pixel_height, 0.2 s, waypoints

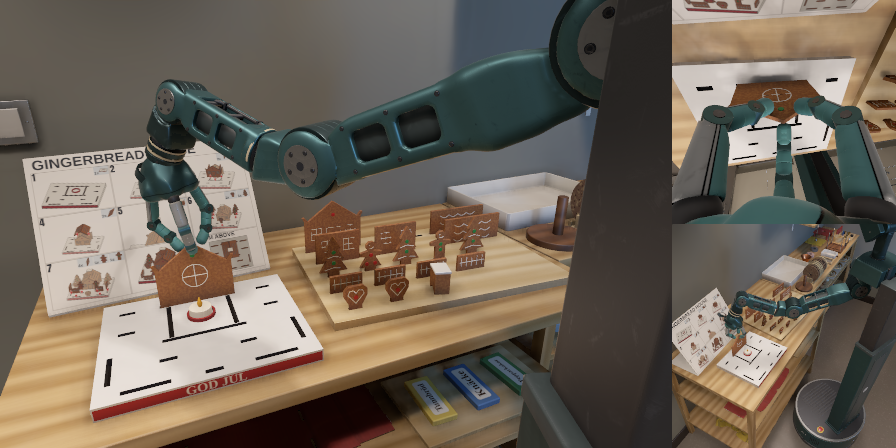R -264 313 740, 18 98 3, 97 -17 -15, 27, tips 0 -22 152, 19 11 152, -18 11 152. Base. Camera 448, -1 36 93, 100 2 0

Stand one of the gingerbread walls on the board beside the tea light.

R200230149499501501507t500497500i503502500m497502500 B500500500
